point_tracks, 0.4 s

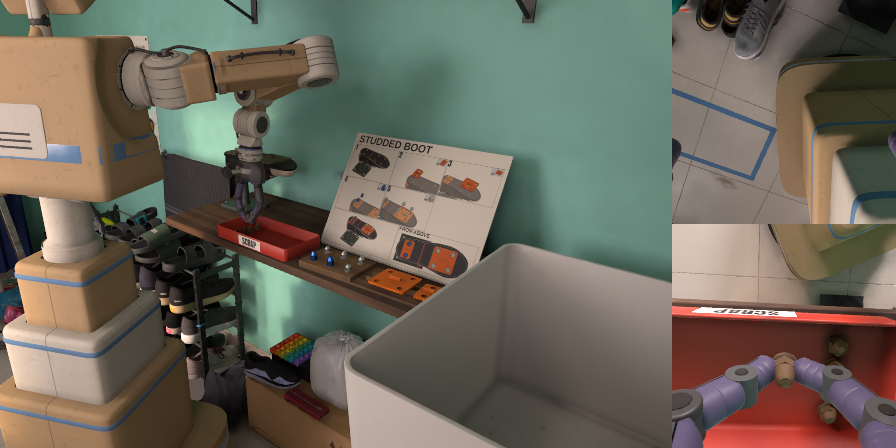R -221 -19 1321, -8 94 32, -77 -26 58, 8, tips 0 -12 146, 0 12 146. L -742 9 1518, 0 94 35, 97 9 -24, 126, tips 0 75 146, 0 -74 147. Base. Camera 1269, 0 -94 -35
0: (249.0, 169.2, 1.283)
1: (251.4, 217.0, 1.313)
2: (244.0, 214.3, 1.329)
3: (0.000, -0.012, 0.146)
4: (0.000, 0.012, 0.146)
10: (72.1, 186.4, 1.476)
11: (100.9, 228.5, 1.501)
12: (58.0, 223.8, 1.536)
13: (0.000, 0.075, 0.146)
14: (0.000, -0.074, 0.147)
base: (0.000, 0.000, 0.000)

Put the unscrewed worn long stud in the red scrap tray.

0: (248.3, 172.7, 1.283)
1: (250.5, 220.1, 1.315)
2: (245.2, 218.1, 1.327)
3: (0.000, 0.007, 0.137)
4: (0.000, -0.015, 0.132)
10: (72.0, 186.4, 1.476)
11: (100.8, 228.5, 1.501)
12: (58.0, 223.8, 1.536)
